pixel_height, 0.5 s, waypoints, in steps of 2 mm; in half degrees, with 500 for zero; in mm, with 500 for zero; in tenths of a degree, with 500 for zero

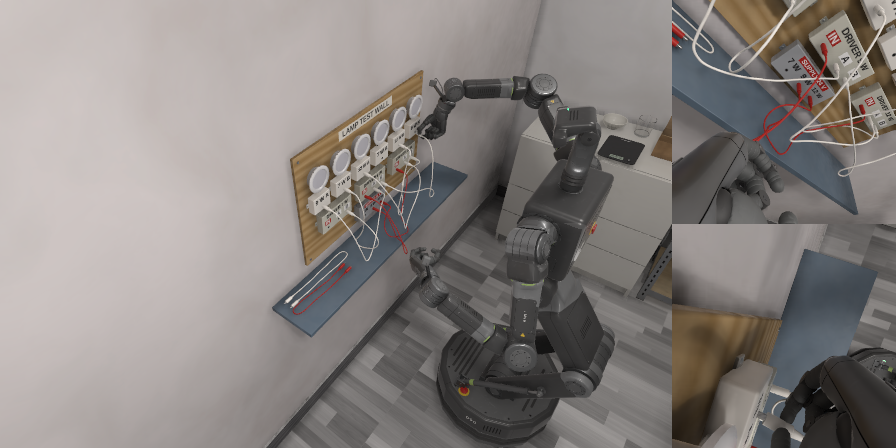R 276 973 1542, -77 54 -33, 39 82 41, 0, tips 19 36 106, 19 55 108, 6 45 63, -10 44 56, -22 42 51. L 269 1140 1092, 57 6 82, 79 -32 -53, 9, tips 18 -30 106, 17 -65 108, 6 -43 74, -10 -40 66, -21 -39 60. Base. Camera 2149, -3 68 73, 100 5 0

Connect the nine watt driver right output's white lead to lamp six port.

R418134590505502505501t504521487i504483488m500500500r500500500l500500500 L429248505500500500501t500501500i500500499m500500500r500500500l500500500 B500500500
